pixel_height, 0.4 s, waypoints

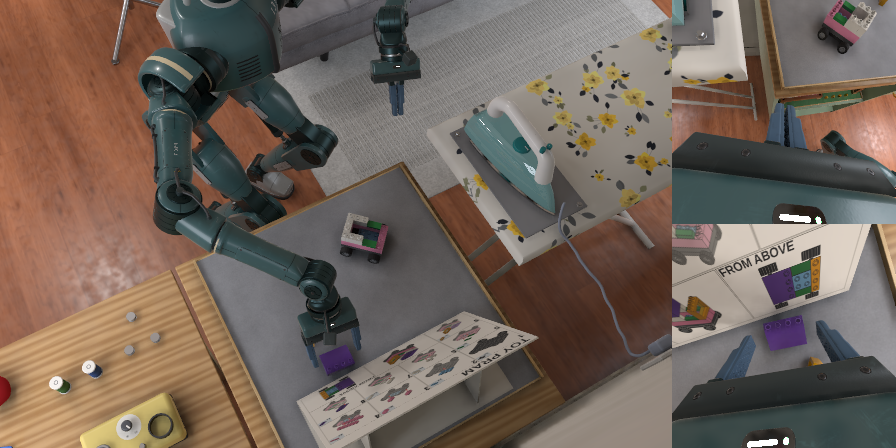R 16 1325 344, 18 88 -43, -92 -1 -39, 86. L 163 1263 916, 11 75 -65, -99 1 -15, 3. Base. Camera 1391, 1 90 44, 100 -1 0

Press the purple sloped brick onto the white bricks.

R335355031500499500500 L397109129500500500504 B500500500
